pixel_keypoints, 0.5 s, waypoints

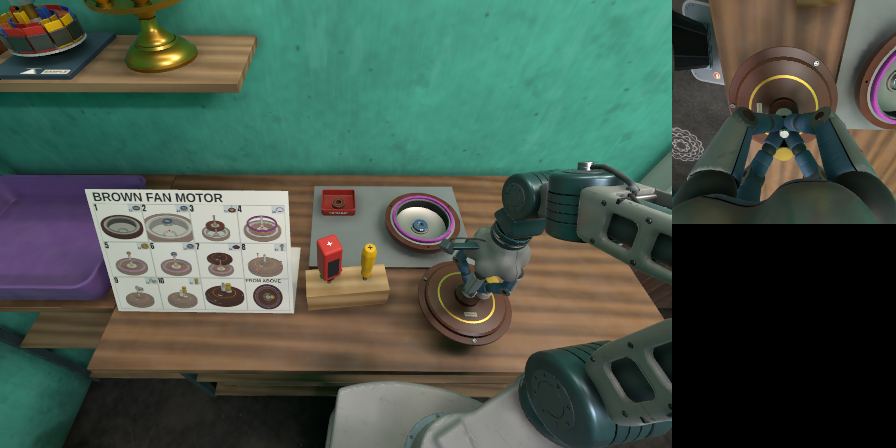R 290 122 668, 0 63 78, 69 -56 46, 6, tips 0 -12 155, 13 0 156, 0 13 156, -12 0 155. Base. Head 9 51. Camera 1555, 0 -63 -78

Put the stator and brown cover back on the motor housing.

R677500398647564415651555412t500535470i450500447m500451446r549500448 B500500500 E499500
